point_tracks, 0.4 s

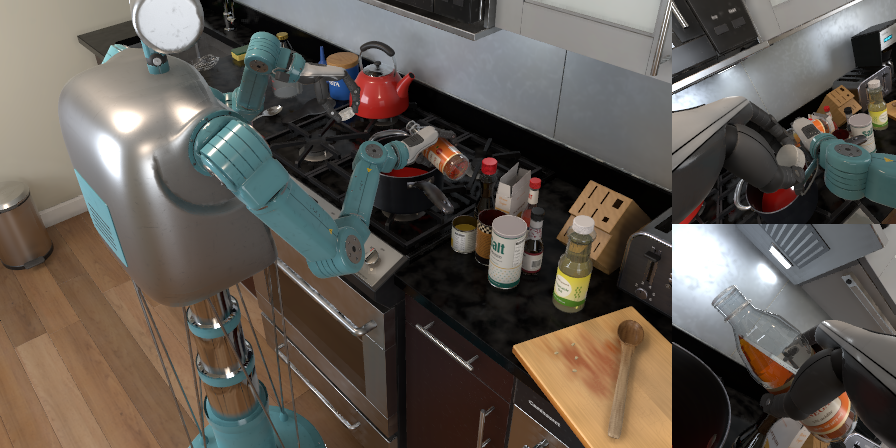R 258 -171 1584, 64 30 70, 62 -75 -24, 38, tips 16 19 124, 21 74 125, 4 71 126. L 24 -251 1451, 44 82 36, -85 51 -13, 25, tips 14 -24 124, 20 -64 125, 4 -63 125. Camera 1993, -7 -79 -60
0: (413.7, 133.0, 1.499)
1: (433.4, 162.0, 1.591)
2: (449.1, 143.3, 1.577)
3: (0.016, 0.019, 0.124)
4: (0.021, 0.074, 0.125)
5: (0.004, 0.071, 0.126)
10: (321.5, 61.0, 1.408)
11: (337.3, 115.1, 1.448)
12: (354.3, 105.2, 1.454)
13: (0.014, -0.024, 0.124)
14: (0.020, -0.064, 0.125)
15: (0.004, -0.063, 0.125)

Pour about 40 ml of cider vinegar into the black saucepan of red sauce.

0: (412.0, 132.1, 1.501)
1: (435.6, 160.3, 1.585)
2: (446.8, 145.8, 1.576)
3: (0.017, 0.039, 0.120)
4: (0.021, 0.063, 0.123)
5: (0.004, 0.063, 0.123)
10: (321.4, 61.0, 1.408)
11: (340.0, 113.4, 1.449)
12: (351.4, 106.8, 1.453)
13: (0.016, -0.047, 0.118)
14: (0.020, -0.050, 0.121)
15: (0.005, -0.053, 0.120)
